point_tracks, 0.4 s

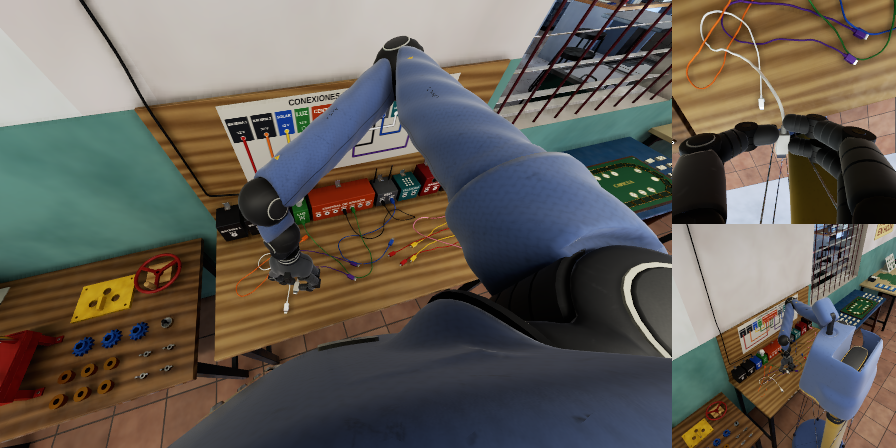R -117 182 690, -1 59 81, 100 6 -3, 6, tips 0 -17 158, 15 8 160, -15 15 160. Base. Head -20 54. Camera 884, 0 -58 -81
0: (291.1, 264.7, 0.593)
1: (292.7, 281.6, 0.690)
2: (301.1, 282.2, 0.690)
3: (0.000, -0.017, 0.158)
4: (0.015, 0.008, 0.160)
5: (-0.015, 0.015, 0.160)
base: (0.000, 0.000, 0.000)
head: (-0.349, 0.944)

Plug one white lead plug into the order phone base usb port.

0: (311.1, 246.2, 0.566)
1: (311.3, 265.8, 0.664)
2: (317.6, 267.8, 0.660)
3: (0.000, -0.008, 0.153)
4: (0.015, -0.001, 0.155)
5: (-0.015, 0.006, 0.156)
base: (0.000, 0.000, 0.001)
